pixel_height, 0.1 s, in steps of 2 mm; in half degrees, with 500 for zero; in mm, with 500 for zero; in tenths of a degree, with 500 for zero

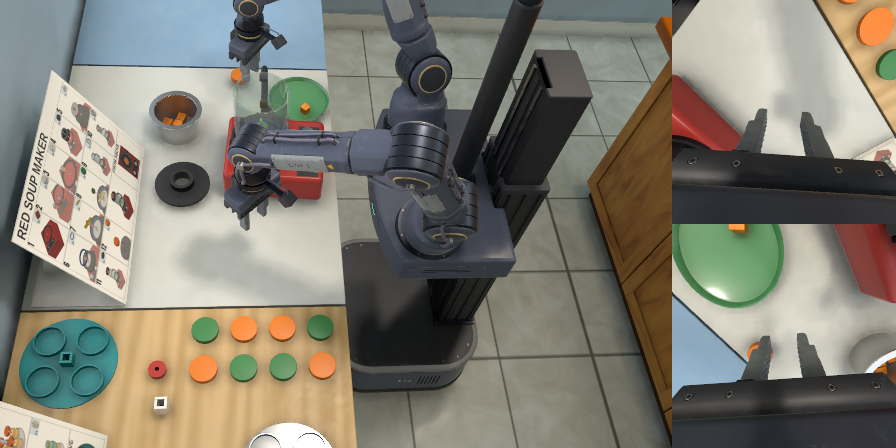R -107 1196 1223, 0 100 0, -48 0 -88, 29. L -68 1155 763, 0 100 0, -66 0 -75, 38. Base. Camera 2168, 7 83 55, 100 -9 0

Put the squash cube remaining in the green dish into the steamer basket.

R270074485500508500500 L252216507500500500500 B500500500
